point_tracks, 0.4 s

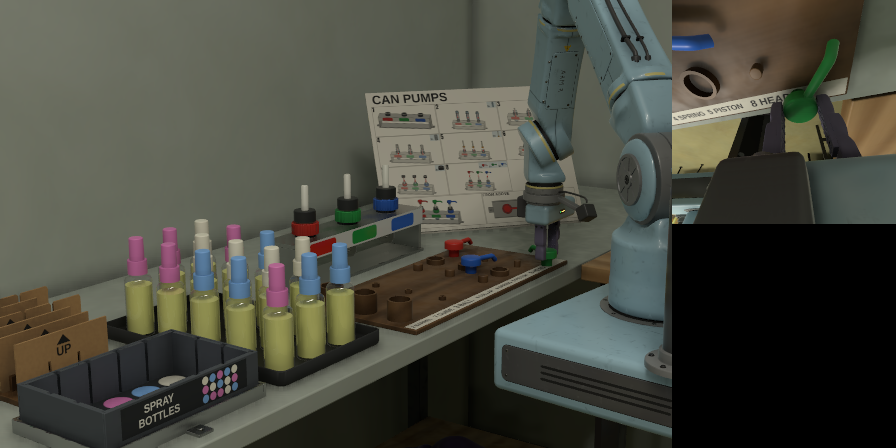R 352 48 1913, 2 97 24, 62 -19 76, 32. Base. Camera 1298, -2 -97 -22
0: (543.3, 182.2, 1.884)
1: (533.8, 254.4, 1.893)
2: (548.7, 247.8, 1.932)
base: (0.000, 0.000, 0.000)

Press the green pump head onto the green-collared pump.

0: (512.9, 152.9, 1.878)
1: (504.9, 224.9, 1.890)
2: (517.5, 220.1, 1.923)
